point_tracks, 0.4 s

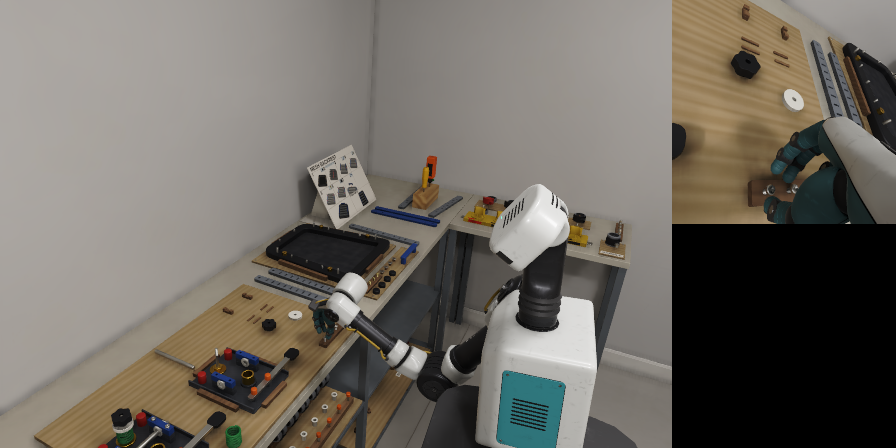R -32 315 1509, -1 91 42, -53 -36 77, 21, tips 15 29 124, 24 65 125, 6 65 126, -10 40 66, -21 39 60. Base. Camera 1773, 2 -91 -42
0: (324.4, 295.8, 1.459)
1: (327.7, 334.4, 1.494)
2: (320.6, 327.1, 1.525)
3: (0.015, 0.029, 0.124)
4: (0.024, 0.065, 0.125)
5: (0.006, 0.065, 0.126)
6: (-0.010, 0.040, 0.066)
7: (-0.021, 0.039, 0.060)
base: (0.000, 0.000, 0.000)

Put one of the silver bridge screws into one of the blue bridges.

0: (324.7, 298.3, 1.462)
1: (327.1, 335.8, 1.500)
2: (321.7, 330.2, 1.524)
3: (0.015, 0.034, 0.124)
4: (0.024, 0.061, 0.125)
5: (0.006, 0.059, 0.126)
